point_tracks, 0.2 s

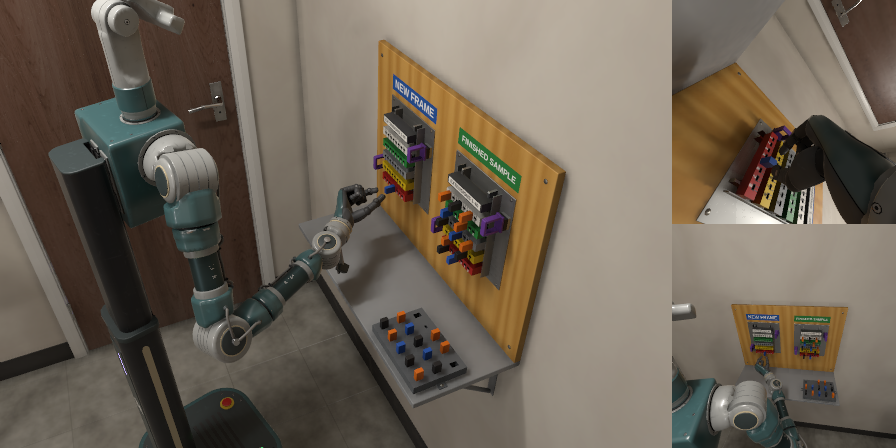R 104 -75 1539, 87 -47 16, -43 -54 72, 9, tips 15 29 124, 16 63 125, 7 45 64, -10 42 57, -22 41 52. Base. Camera 1974, -3 -79 -62
0: (335.0, 215.5, 1.519)
1: (378.4, 196.5, 1.528)
2: (372.8, 190.6, 1.549)
3: (0.015, 0.029, 0.124)
4: (0.016, 0.063, 0.125)
5: (0.007, 0.045, 0.064)
6: (-0.010, 0.042, 0.057)
7: (-0.022, 0.041, 0.052)
base: (0.000, 0.000, 0.000)

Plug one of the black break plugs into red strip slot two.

0: (329.8, 216.5, 1.515)
1: (373.3, 197.5, 1.524)
2: (367.7, 191.5, 1.546)
4: (0.015, 0.065, 0.125)
5: (0.007, 0.044, 0.068)
6: (-0.010, 0.041, 0.061)
7: (-0.021, 0.040, 0.058)
base: (0.000, 0.000, 0.001)
